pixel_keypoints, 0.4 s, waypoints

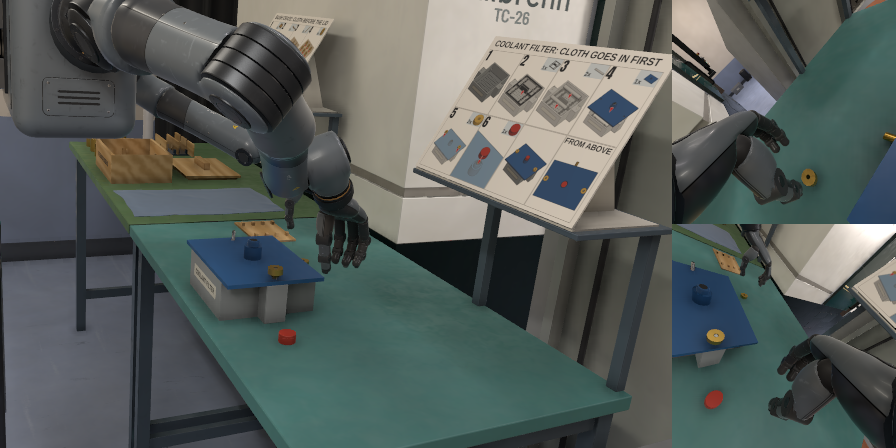R -4 63 1229, -10 96 27, 46 -20 86, 36, tips 17 21 124, 26 72 124, 6 73 125, -15 73 121. L -68 0 1637, -10 96 28, -99 -7 -15, 54, tips 17 -11 124, 27 -82 125, 6 -82 125, -16 -82 121. Base. Camera 1366, 10 -96 -28

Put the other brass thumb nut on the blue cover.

R504452500488560498505547502t500500500i500500500m500500500r500500500 L472464510453536511482539510t500500500i500500500m500499500r500500500 B500500500
